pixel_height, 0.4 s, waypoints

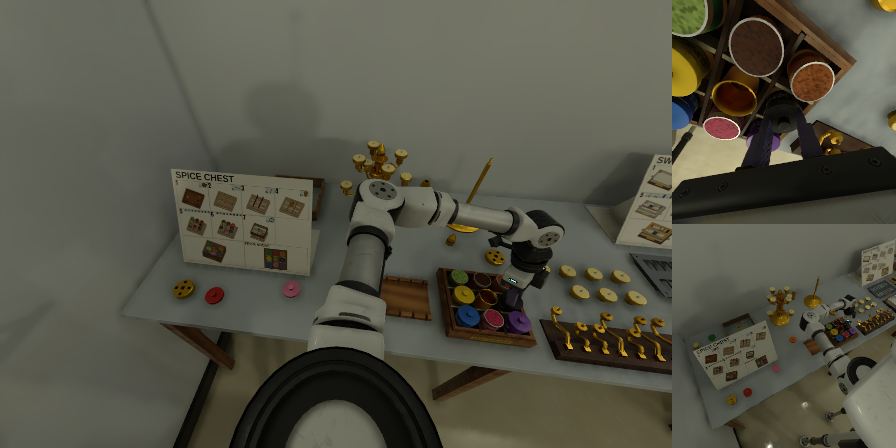R 471 616 296, 17 96 -23, 79 0 61, 30. Base. Head 0 48. Camera 696, 0 74 67, 100 0 0

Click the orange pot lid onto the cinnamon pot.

R507287107500500500500 B500500500 E501501
